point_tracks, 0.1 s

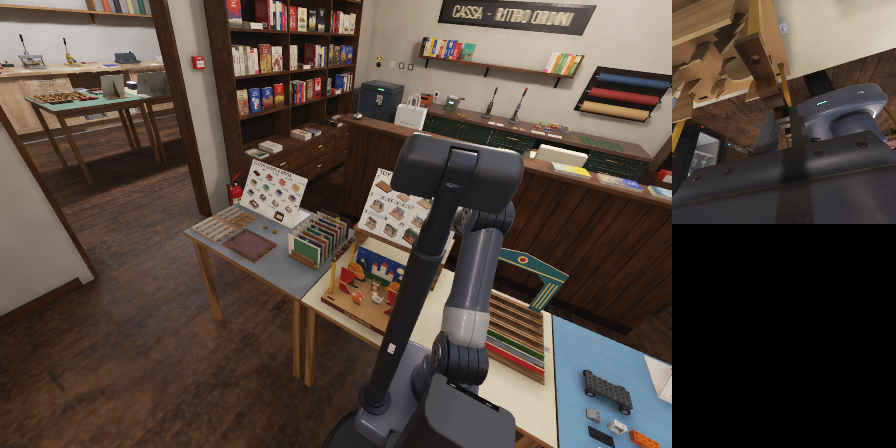R 311 183 1047, -34 93 14, 85 37 -38, 17. Base. Camera 972, 9 -81 -58
0: (430.8, 242.4, 1.030)
1: (413.5, 269.7, 1.054)
2: (423.1, 274.1, 1.040)
base: (0.000, 0.000, 0.000)

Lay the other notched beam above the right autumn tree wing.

0: (430.5, 243.3, 1.031)
1: (415.5, 271.6, 1.052)
2: (420.7, 274.0, 1.044)
